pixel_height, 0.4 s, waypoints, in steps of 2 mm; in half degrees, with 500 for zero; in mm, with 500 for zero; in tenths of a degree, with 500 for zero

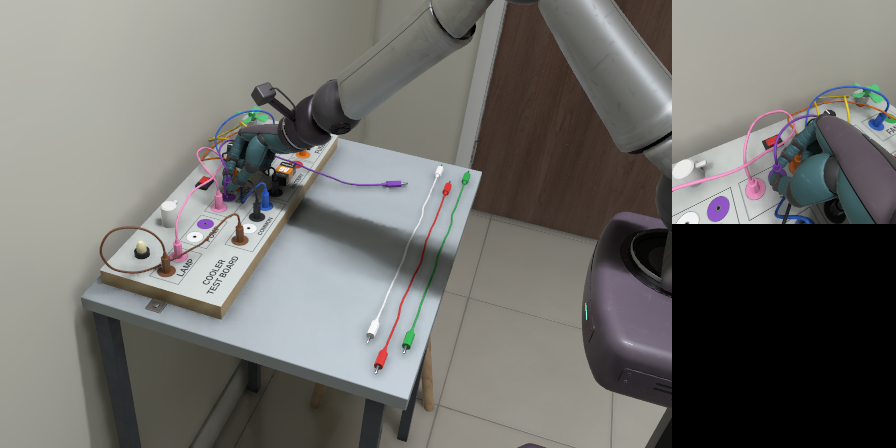R -127 661 950, -49 82 -30, -45 6 89, 0, tips 16 36 124, 16 57 126, 7 45 63, -10 43 56, -22 42 51. Base. Camera 1534, 4 61 79, 100 -7 0

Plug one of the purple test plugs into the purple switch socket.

R229181437502500495504t499496500i499504500m499499508r500497508l501498506 B500500500
